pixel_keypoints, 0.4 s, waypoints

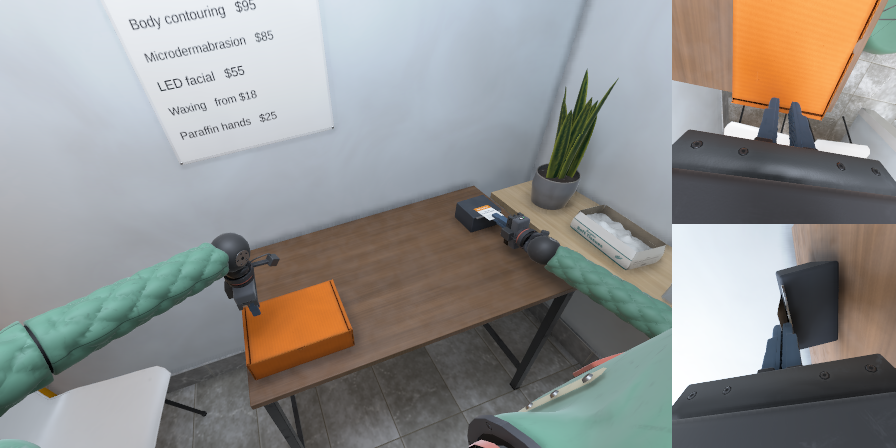R 571 -24 1134, -29 -50 82, 15 82 55, 0. L -213 222 841, 11 76 64, 29 59 -76, 14. Base. Camera 856, -12 -76 -64

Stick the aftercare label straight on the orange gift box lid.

R686515490661483488660494493 L405579500 B500500500
